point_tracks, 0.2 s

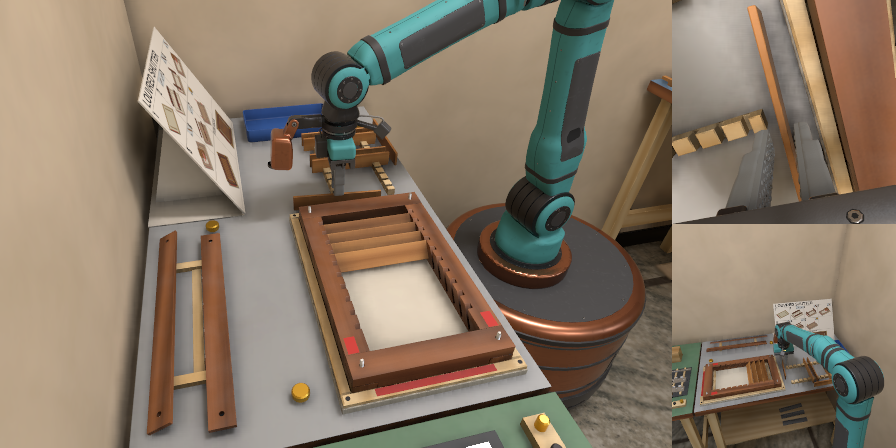R 4 -79 993, -1 79 62, 15 61 -78, 18. Camera 607, 2 -78 -62
0: (337.8, 132.3, 0.919)
1: (335.3, 179.9, 1.007)
2: (338.2, 189.9, 0.978)

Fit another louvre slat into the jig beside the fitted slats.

0: (337.8, 138.0, 0.926)
1: (335.3, 184.8, 1.015)
2: (338.2, 194.9, 0.986)
